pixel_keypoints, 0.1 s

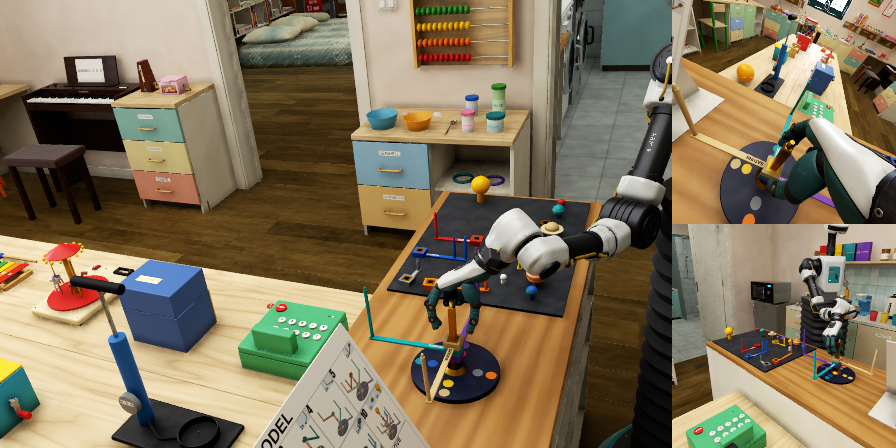R 231 198 1231, -1 98 22, -89 -10 44, 51, tips 15 14 124, 24 80 126, 7 80 125, -10 40 62, -21 39 56. Base. Camera 894, -13 -88 -46

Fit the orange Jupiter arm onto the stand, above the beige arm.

R617530482632623482597615483t500499500i500500500m500500500r500500501l500501503 B500500500
